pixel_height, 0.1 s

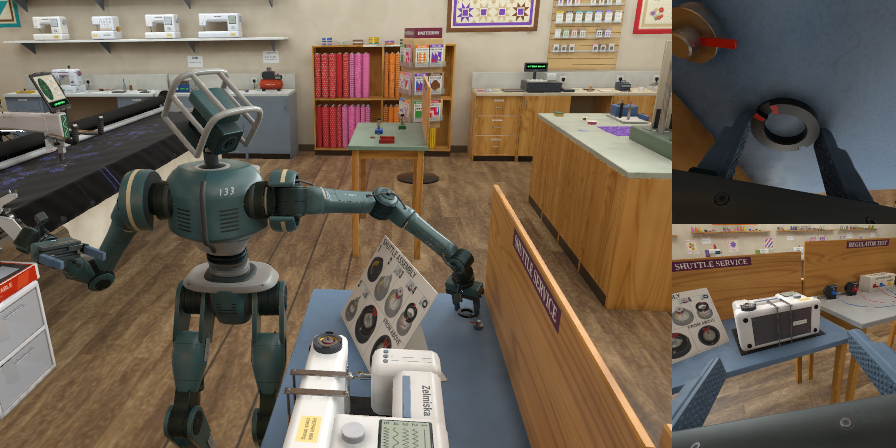R -649 544 1276, 87 7 -49, -47 -18 -86, 110. L 414 877 1602, 21 94 26, -80 1 60, 58. Base. Camera 894, -1 34 94, 100 2 0

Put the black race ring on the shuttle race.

L466308019500500500490
